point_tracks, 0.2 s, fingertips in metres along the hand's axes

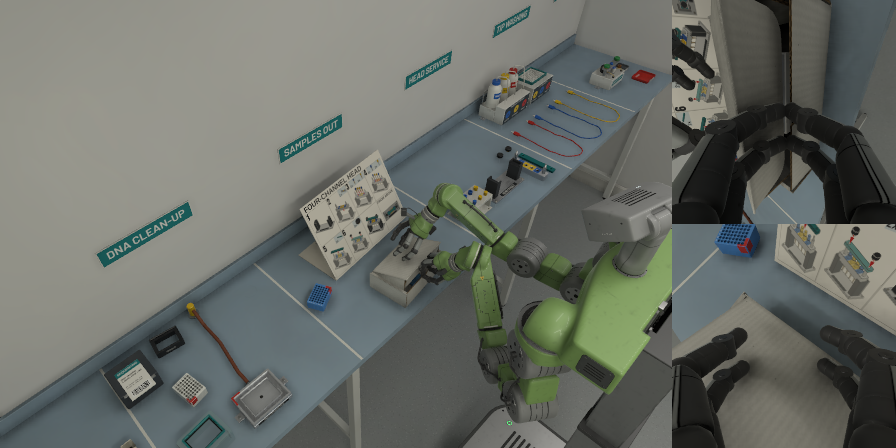R 218 80 1749, -56 68 47, 0 -57 82, 68, tips 18 -42 147, 18 42 147, -18 42 147, -18 -44 146. L 305 157 1705, -44 24 87, 58 81 7, 0, tips 19 7 146, 18 -6 145, -18 -3 145, -18 9 146. Base. Camera 1429, -5 -70 -71
0: (420.7, 222.6, 1.693)
1: (399.6, 254.3, 1.713)
2: (396.9, 238.6, 1.786)
3 thumb: (0.018, -0.042, 0.147)
4 index: (0.018, 0.042, 0.147)
5 middle: (-0.018, 0.042, 0.147)
6 ring: (-0.018, -0.044, 0.146)
10: (448.5, 263.5, 1.601)
11: (427.7, 272.1, 1.706)
12: (424.3, 267.3, 1.704)
13 thumb: (0.019, 0.007, 0.146)
14 index: (0.018, -0.006, 0.145)
15 middle: (-0.018, -0.003, 0.145)
16 ring: (-0.018, 0.009, 0.146)
base: (0.000, 0.000, 0.000)

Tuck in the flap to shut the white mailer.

0: (421.2, 229.4, 1.697)
1: (400.2, 260.2, 1.728)
2: (397.0, 242.1, 1.794)
4 index: (0.018, 0.043, 0.147)
5 middle: (-0.018, 0.043, 0.147)
6 ring: (-0.018, -0.043, 0.147)
10: (452.4, 264.9, 1.590)
11: (431.4, 273.4, 1.695)
12: (428.0, 268.6, 1.693)
13 thumb: (0.019, 0.004, 0.145)
15 middle: (-0.018, -0.004, 0.145)
16 ring: (-0.018, 0.005, 0.145)
